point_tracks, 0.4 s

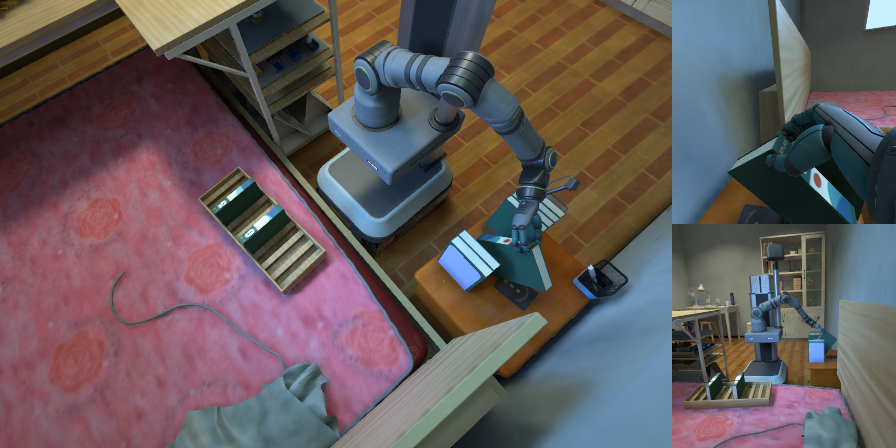R 484 57 822, 37 90 22, -85 42 -31, 24, tips 13 21 104, 17 57 105, 2 58 105. Base. Camera 1135, -8 -39 -92
0: (519.4, 201.3, 0.795)
1: (537.1, 242.1, 0.829)
2: (525.1, 250.0, 0.815)
3: (0.013, 0.021, 0.104)
4: (0.017, 0.057, 0.105)
5: (0.002, 0.058, 0.105)
base: (0.000, 0.000, 0.000)

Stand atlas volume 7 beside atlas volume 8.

0: (512.0, 203.9, 0.804)
1: (527.0, 246.0, 0.835)
2: (519.2, 251.1, 0.825)
3: (0.016, 0.047, 0.095)
4: (0.017, 0.041, 0.100)
5: (0.003, 0.049, 0.102)
